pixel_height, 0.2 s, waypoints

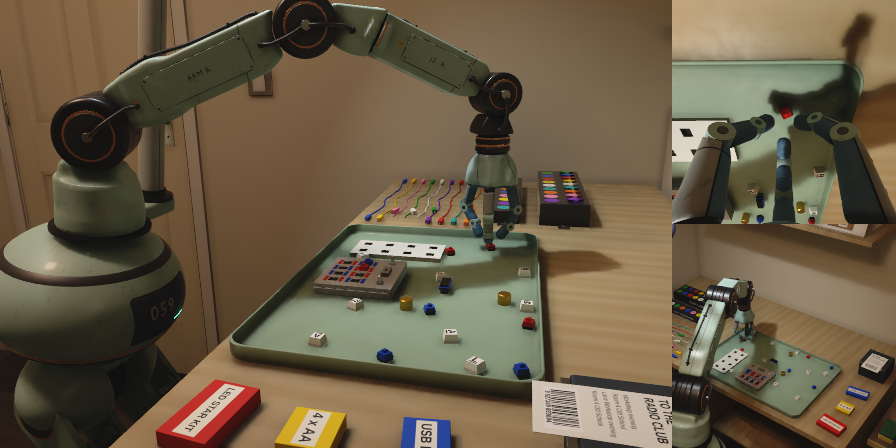R 273 310 1012, 0 100 0, 66 0 -75, 26, tips 0 -21 146, 18 11 146, -18 10 147. Base. Camera 352, -1 27 96, 100 4 0

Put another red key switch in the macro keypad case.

R490232040500483500501t500500500i499500500m500500500 B500500500
